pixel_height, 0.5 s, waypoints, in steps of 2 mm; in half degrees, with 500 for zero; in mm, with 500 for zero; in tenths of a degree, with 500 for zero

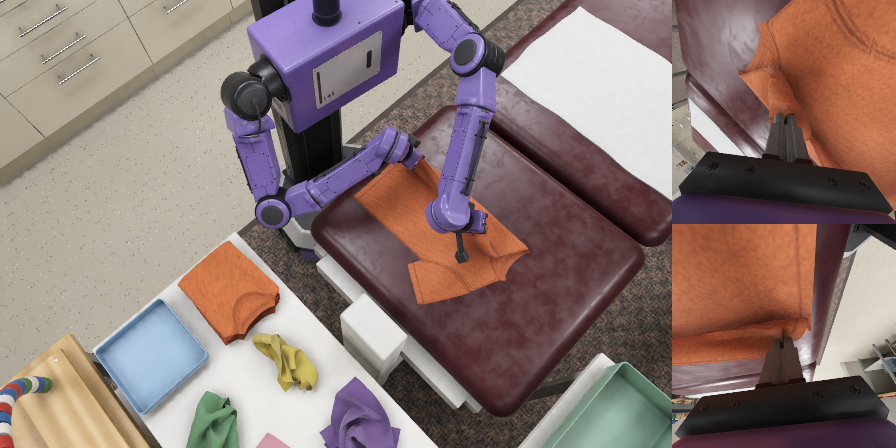R 172 1205 721, 38 85 36, -68 0 73, 4. L 311 1171 490, 50 84 18, -85 45 27, 4. Base. Camera 2024, -3 92 40, 100 4 0

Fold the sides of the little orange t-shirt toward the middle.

R409163397505500495496 L463243398501501494502 B500500500
